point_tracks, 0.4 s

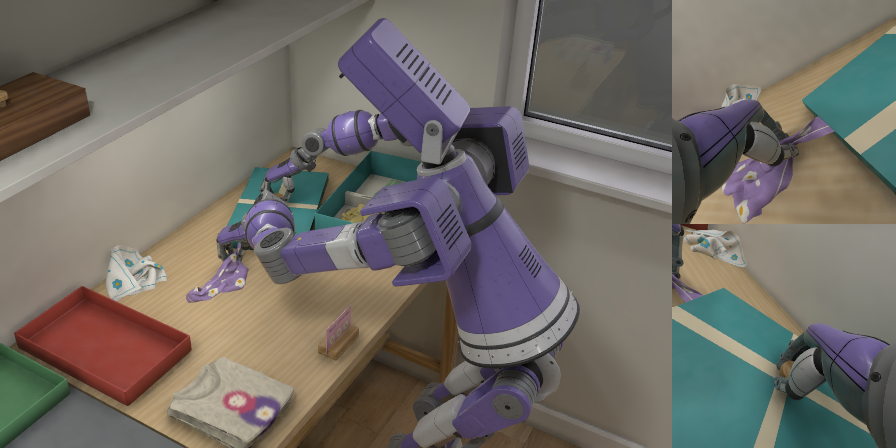R -164 -63 2338, -3 86 52, -99 -11 11, 14, tips 17 36 122, 22 61 124, 4 69 124, -12 62 121. L -264 94 2139, -3 82 57, 96 18 -21, 0, tips 27 -42 124, 22 -56 127, 3 -45 125, -12 -47 122. Base. Camera 1281, 0 -83 -55
0: (277.6, 163.8, 2.276)
1: (283.5, 201.7, 2.336)
2: (271.8, 200.5, 2.340)
3: (0.017, 0.036, 0.122)
4: (0.022, 0.061, 0.124)
5: (0.004, 0.069, 0.124)
6: (-0.012, 0.062, 0.121)
10: (232.4, 221.3, 2.070)
11: (238.1, 259.5, 2.137)
12: (230.9, 258.0, 2.141)
13: (0.027, -0.042, 0.124)
14: (0.022, -0.056, 0.127)
15: (0.003, -0.045, 0.125)
16: (-0.012, -0.047, 0.122)
base: (0.000, 0.000, 0.000)

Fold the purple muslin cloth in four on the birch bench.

0: (278.6, 168.0, 2.286)
1: (282.6, 205.4, 2.347)
2: (275.8, 204.7, 2.349)
3: (0.018, 0.061, 0.111)
4: (0.021, 0.048, 0.119)
5: (0.004, 0.059, 0.122)
10: (232.7, 223.0, 2.068)
11: (238.3, 261.6, 2.134)
12: (231.1, 260.3, 2.138)
13: (0.020, -0.072, 0.108)
14: (0.019, -0.032, 0.116)
15: (0.005, -0.037, 0.120)
